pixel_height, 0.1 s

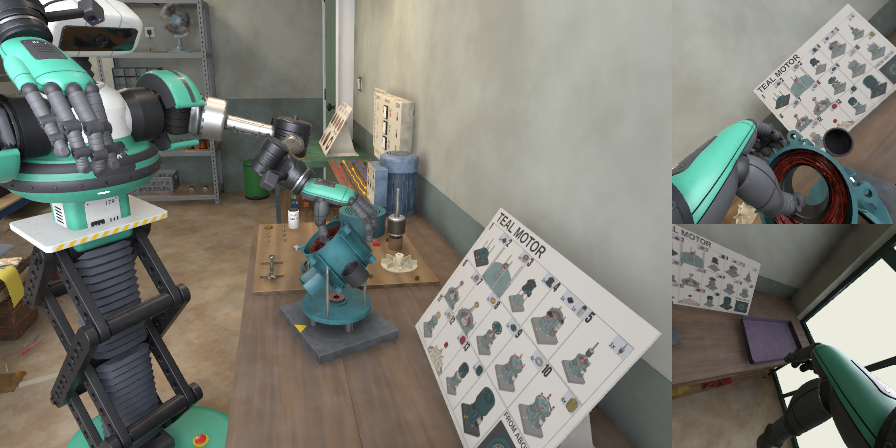R -311 115 552, 0 100 0, 80 0 -60, 96, tips 15 -12 123, 21 106 124, 4 106 125, -13 107 122, -28 104 102. L 27 340 826, 29 95 -4, -95 30 13, 66, tips 15 -7 124, 21 -87 126, 4 -87 126, -12 -88 122, -27 -89 109. Base. Camera 539, 0 35 94, 100 0 0

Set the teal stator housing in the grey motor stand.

R081153424 L348238199500500500494t500494500i500505500m500505500r500505500l500503500 B500500500
